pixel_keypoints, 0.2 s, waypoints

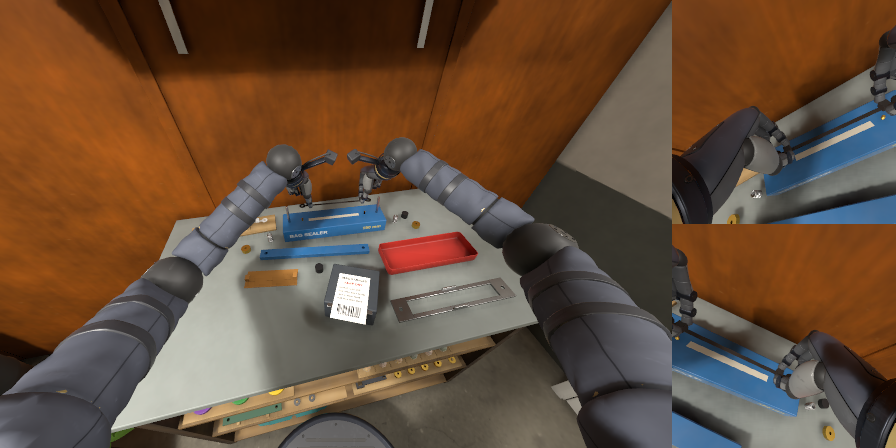R 83 -85 709, -18 74 65, -13 -67 73, 1, tips 15 36 124, 16 58 126, 7 45 64, -10 42 57, -22 41 52. L -81 -69 687, 18 70 70, 20 67 -72, 0, tips 15 -36 124, 16 -57 125, 6 -45 63, -10 -42 56, -22 -42 51. Base. Head 0 43. Camera 546, 0 -73 -68

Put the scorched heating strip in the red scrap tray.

R547400466535455474534453465t501509497i502490497r500500500l501499500 L470408465481463474480460465t502484494i503517493m500500500r500500500l500500500 B500500500 E501500
